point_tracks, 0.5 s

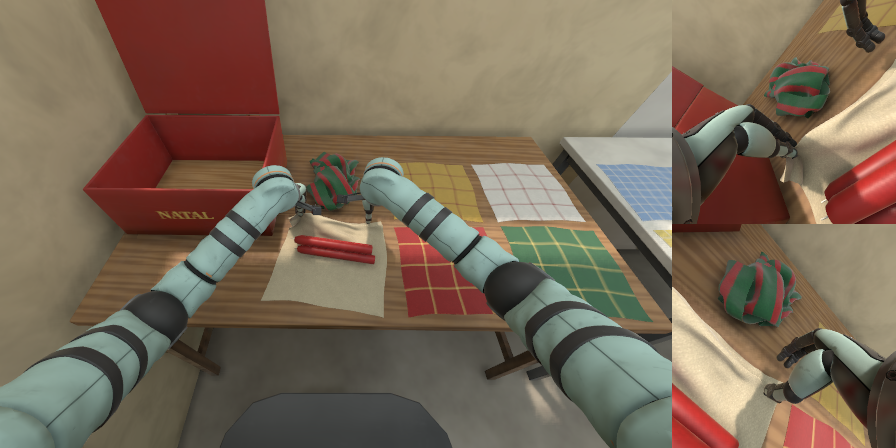R 85 -28 721, -1 70 71, 11 -71 70, 36, tips 12 15 104, 19 63 106, 3 64 106. L -92 -34 714, 0 60 80, -10 79 -60, 0, tips 12 -34 106, 18 -44 106, 2 -40 106. Base. Head 0 46. Camera 1397, 0 -63 -78
0: (371.8, 175.1, 0.635)
1: (366.8, 219.9, 0.701)
2: (367.3, 205.6, 0.740)
3: (0.012, 0.015, 0.104)
4: (0.019, 0.063, 0.106)
5: (0.003, 0.064, 0.106)
10: (294.4, 176.1, 0.619)
11: (299.4, 212.9, 0.708)
12: (300.8, 207.1, 0.720)
13: (0.012, -0.034, 0.106)
14: (0.018, -0.044, 0.106)
15: (0.002, -0.040, 0.106)
base: (0.000, 0.000, 0.000)
head: (0.001, 0.799)

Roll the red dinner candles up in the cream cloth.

0: (371.2, 179.4, 0.634)
1: (366.4, 220.0, 0.711)
2: (366.3, 209.3, 0.737)
3: (0.013, 0.022, 0.104)
4: (0.018, 0.054, 0.105)
5: (0.004, 0.054, 0.105)
10: (294.5, 176.3, 0.619)
11: (299.5, 213.0, 0.709)
12: (300.8, 207.2, 0.721)
13: (0.016, -0.068, 0.090)
14: (0.016, -0.022, 0.095)
15: (0.005, -0.029, 0.099)
